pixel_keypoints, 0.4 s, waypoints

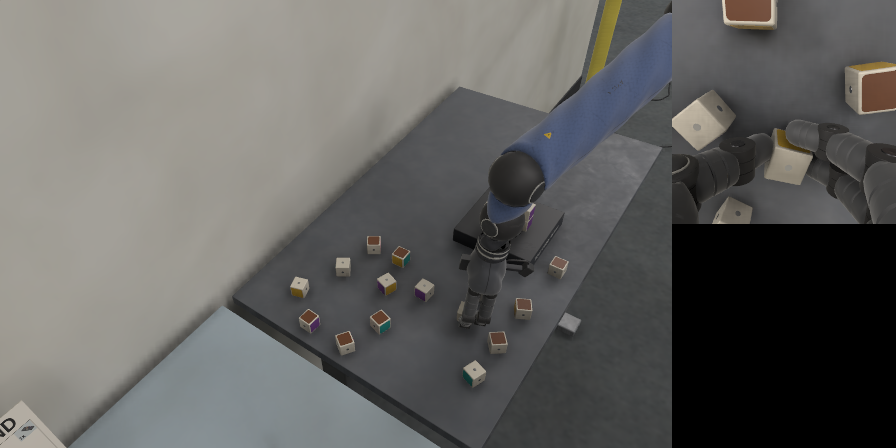R 282 175 1196, -3 70 71, -20 70 -69, 15, tips 0 -19 174, 15 11 173, -15 26 179. Base. Camera 1013, -8 -71 -70

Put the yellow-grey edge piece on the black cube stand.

R677532468662588466664599474t500510498i500500501m500482495 B500500500
